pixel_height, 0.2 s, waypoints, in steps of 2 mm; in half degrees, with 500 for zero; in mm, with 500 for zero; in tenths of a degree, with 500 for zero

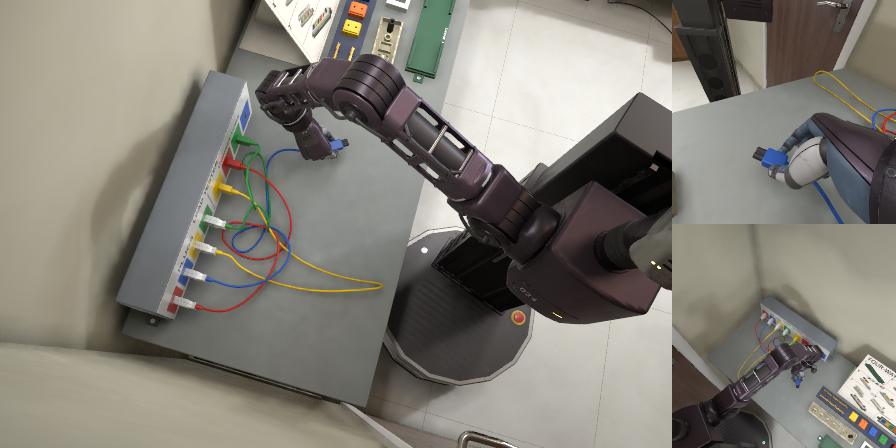R 61 1042 474, 42 86 30, 33 16 -93, 7, tips 13 25 105, 13 53 105, 5 37 54, -8 34 49, -18 34 45. Base. Camera 1915, 6 96 27, 100 -6 0

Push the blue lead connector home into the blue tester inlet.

R323141441502476510493t503531485i507469484m500501498r500501498l500501498
